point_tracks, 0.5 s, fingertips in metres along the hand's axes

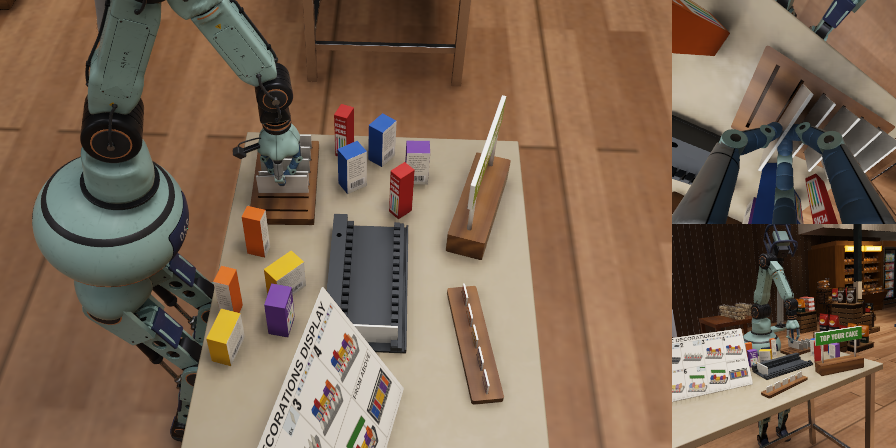R -118 -104 1827, 2 66 75, 4 -75 66, 1, tips 0 -11 147, 6 5 145, -5 5 146. Base. Camera 1389, -2 -66 -75
0: (277.1, 135.3, 1.736)
1: (280.8, 179.0, 1.820)
2: (281.6, 172.2, 1.834)
3 thumb: (0.000, -0.011, 0.147)
4 index: (0.006, 0.005, 0.145)
5 middle: (-0.005, 0.005, 0.146)
base: (0.000, 0.000, 0.000)

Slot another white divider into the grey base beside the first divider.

0: (303.1, 161.2, 1.660)
1: (305.4, 205.0, 1.745)
2: (306.1, 197.9, 1.758)
3 thumb: (0.000, 0.001, 0.141)
4 index: (-0.005, -0.003, 0.138)
5 middle: (0.007, -0.004, 0.138)
